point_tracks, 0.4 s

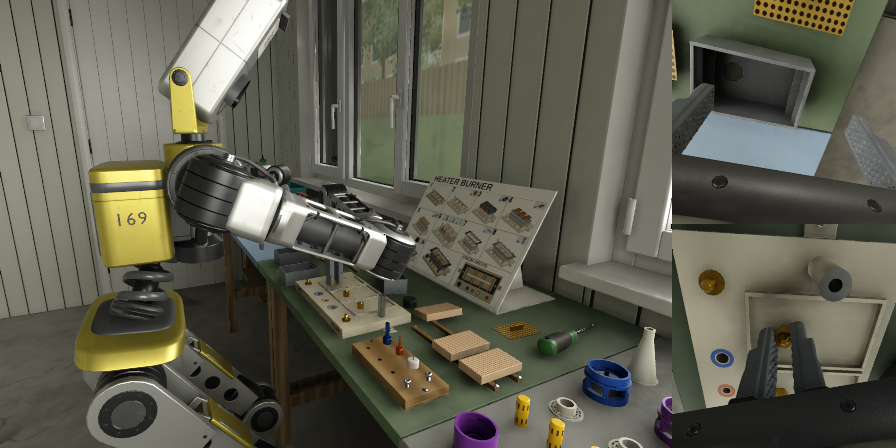R -5 139 971, 0 97 23, 75 -16 64, 13. L -169 59 1197, 1 97 23, -91 10 -40, 110. Base. Camera 398, -1 -97 -23
0: (332.7, 232.1, 0.943)
1: (327.9, 280.2, 0.961)
2: (337.9, 276.9, 0.982)
10: (278.6, 203.8, 1.169)
11: (259.3, 244.7, 1.172)
12: (300.2, 239.7, 1.223)
base: (0.000, 0.000, 0.000)

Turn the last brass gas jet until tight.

0: (332.7, 232.1, 0.943)
1: (325.6, 280.9, 0.956)
2: (340.1, 276.2, 0.987)
10: (278.7, 203.8, 1.169)
11: (259.3, 244.7, 1.172)
12: (300.2, 239.6, 1.223)
